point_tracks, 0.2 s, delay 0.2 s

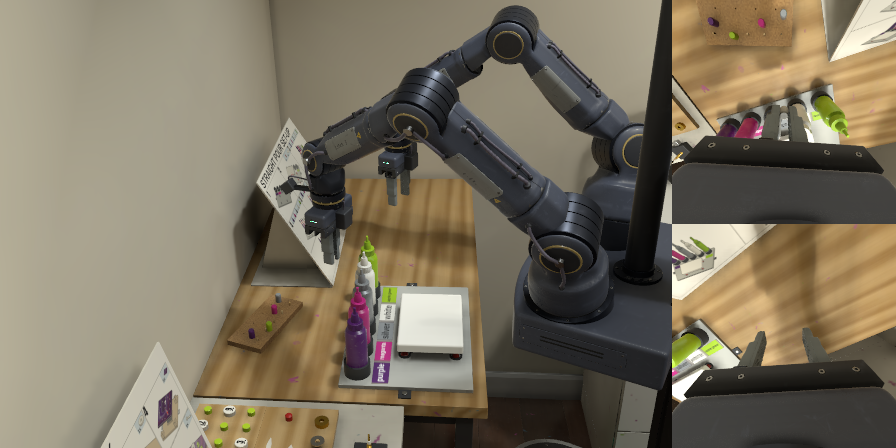R 150 -69 1811, 6 88 47, 53 -43 73, 52. L -9 64 1549, 5 88 48, 50 -44 75, 12. Base. Camera 951, -6 -88 -48
0: (396.9, 147.5, 1.754)
1: (390.8, 200.2, 1.785)
2: (405.0, 188.1, 1.837)
10: (327.4, 202.3, 1.491)
11: (334.5, 250.9, 1.561)
12: (326.6, 258.2, 1.537)
base: (0.000, 0.000, 0.000)

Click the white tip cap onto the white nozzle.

0: (397.1, 147.4, 1.754)
1: (390.9, 200.2, 1.785)
2: (405.1, 188.0, 1.837)
10: (358.0, 183.6, 1.480)
11: (362.7, 234.8, 1.545)
12: (358.0, 239.3, 1.530)
base: (0.000, 0.000, -0.001)
